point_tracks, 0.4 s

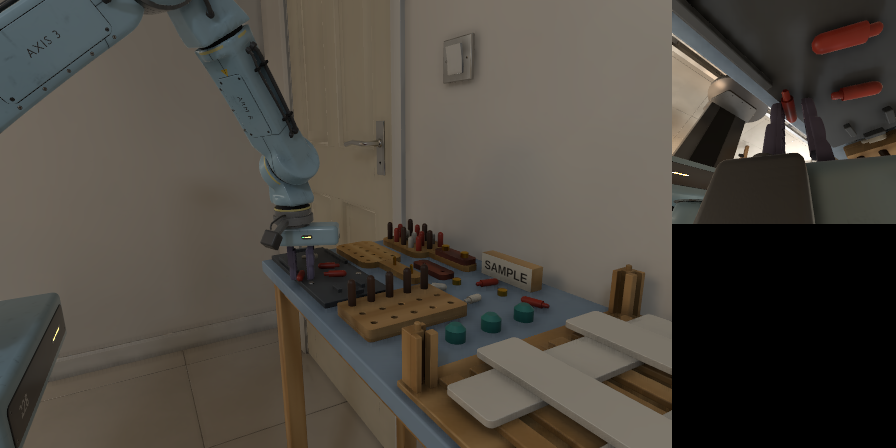R -69 86 761, 5 97 23, 100 -3 -8, 18. Base. Camera 278, -4 -97 -23
0: (291.4, 205.0, 0.734)
1: (285.6, 271.3, 0.763)
2: (306.9, 270.9, 0.759)
base: (0.000, 0.000, 0.000)

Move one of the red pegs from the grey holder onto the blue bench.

0: (291.4, 205.0, 0.734)
1: (290.4, 271.2, 0.762)
2: (302.1, 271.0, 0.760)
